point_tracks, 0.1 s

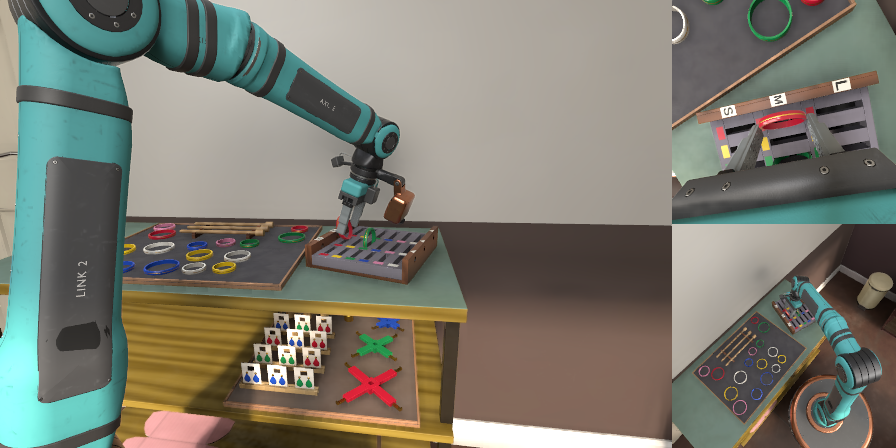R 30 3 902, -26 88 40, 47 -25 85, 61. Camera 314, -3 -96 -27
0: (361.3, 178.7, 0.855)
1: (339.7, 228.4, 0.868)
2: (354.2, 220.2, 0.937)

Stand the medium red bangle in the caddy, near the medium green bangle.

0: (359.9, 179.5, 0.856)
1: (338.5, 229.0, 0.870)
2: (352.7, 221.0, 0.937)
